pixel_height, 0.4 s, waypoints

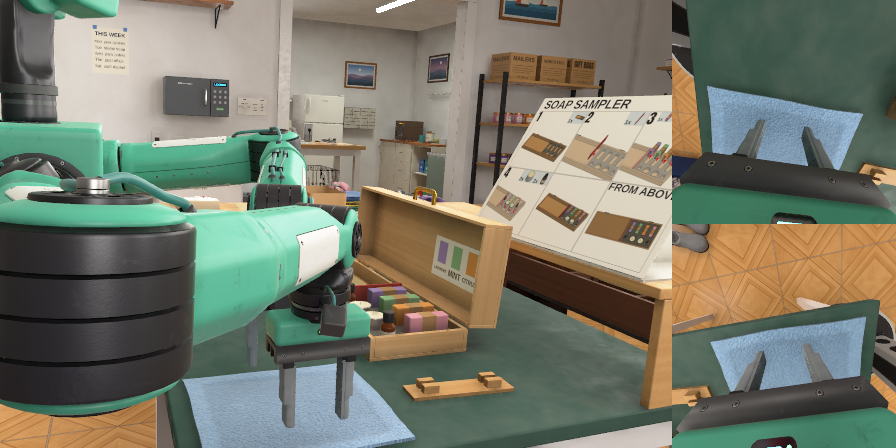R -8 336 643, 1 100 1, -94 1 -35, 55. L -72 334 798, 0 100 -1, 94 0 35, 54. Base. Camera 379, 1 17 98, 100 -5 0

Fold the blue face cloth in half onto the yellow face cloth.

R312429017 L276371017 B500500500
